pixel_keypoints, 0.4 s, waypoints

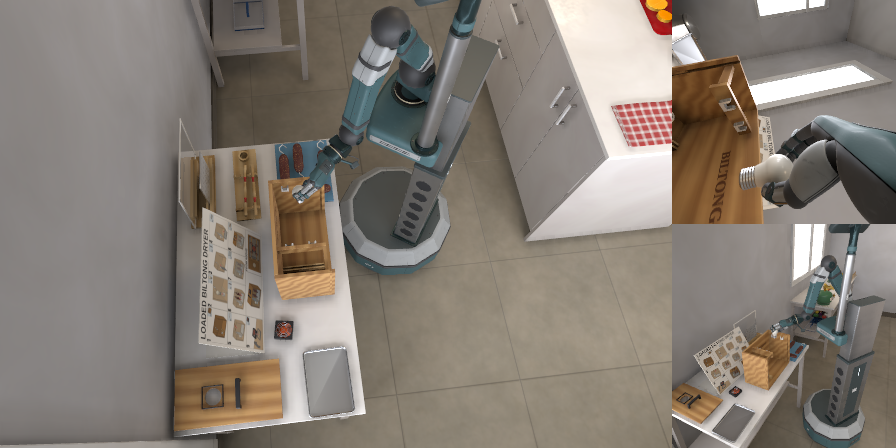R -109 -99 1510, -70 47 54, -19 60 -77, 37, tips 16 19 124, 21 71 125, 5 71 125. Base. Camera 2426, 1 -40 -92

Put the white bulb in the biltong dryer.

R514474556489501545490514553t501513498i500491498m500497499 B500500500
